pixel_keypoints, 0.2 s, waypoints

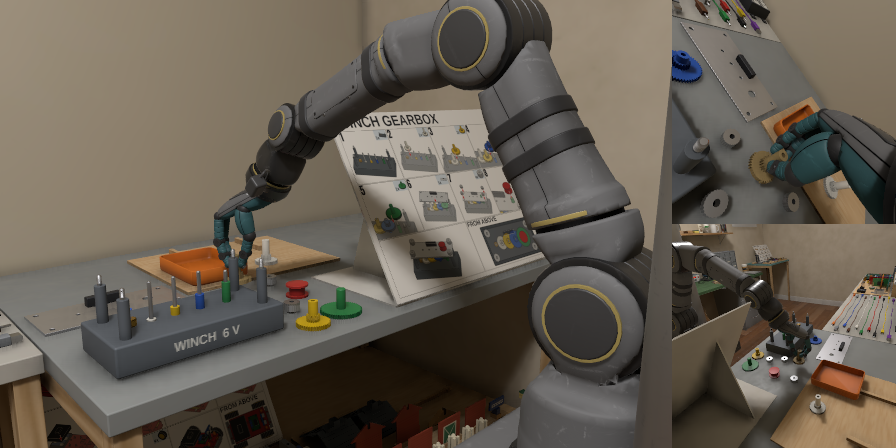R -145 53 891, 1 98 20, -83 -10 54, 6, tips 13 31 104, 20 49 105, 5 48 104. Base. Camera 290, -1 -98 -20

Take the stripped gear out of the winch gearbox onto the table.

R402452516410572518400569514t500502500i500498500m501499500 B500500500
